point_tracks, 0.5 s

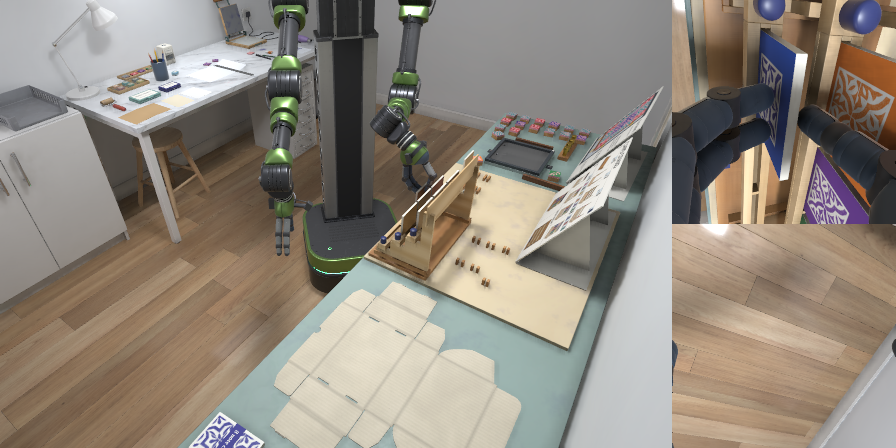R -149 44 1370, 2 89 45, -7 45 -89, 126, tips 0 -75 146, 12 74 147, -12 74 147. L 269 -113 1405, 29 85 44, 77 7 -64, 14, tips 0 17 145, 12 -15 147, -12 -15 146. Base. Camera 914, -3 -79 -61
0: (283.4, 201.6, 1.316)
1: (290.2, 226.4, 1.435)
2: (282.0, 249.6, 1.306)
3: (0.000, -0.075, 0.146)
4: (0.012, 0.074, 0.147)
5: (-0.012, 0.074, 0.147)
10: (412.8, 151.7, 1.352)
11: (425.9, 187.1, 1.394)
12: (416.1, 186.9, 1.416)
13: (0.000, 0.017, 0.145)
14: (0.012, -0.015, 0.147)
15: (-0.012, -0.015, 0.146)
base: (0.000, 0.000, 0.000)

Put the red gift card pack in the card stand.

0: (283.4, 201.6, 1.316)
1: (290.1, 226.5, 1.435)
2: (281.9, 249.7, 1.306)
10: (426.2, 128.8, 1.315)
11: (437.2, 166.1, 1.362)
12: (427.1, 165.7, 1.383)
13: (0.000, 0.016, 0.145)
15: (-0.012, -0.015, 0.147)
